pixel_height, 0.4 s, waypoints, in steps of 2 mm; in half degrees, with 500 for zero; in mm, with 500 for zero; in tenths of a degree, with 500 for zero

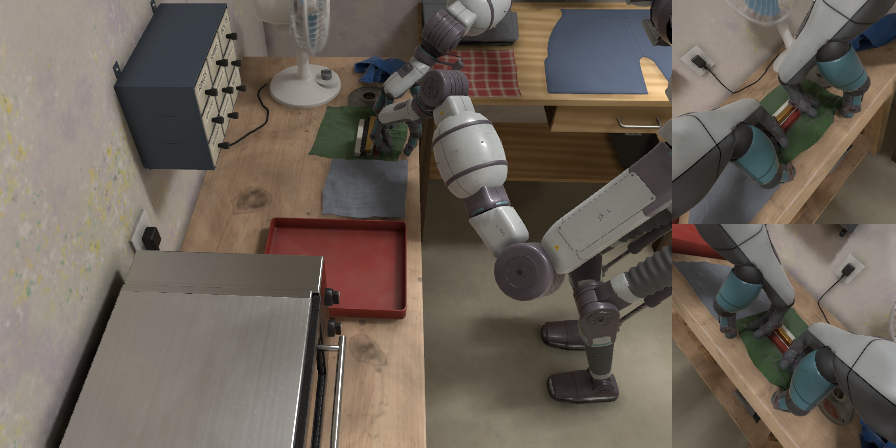R 133 1015 1310, 1 100 0, -96 1 -29, 41, tips 21 27 153, 30 89 155, 6 88 154. L 118 1015 1192, 2 100 -1, 90 -2 -43, 31, tips 21 -32 153, 30 -84 154, 6 -84 155. Base. Camera 1855, -3 74 67, 100 4 0

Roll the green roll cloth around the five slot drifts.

R403119418500500499498t500500500i500497500m500500500 L400147419499500499499t500500500i500501499 B500500500
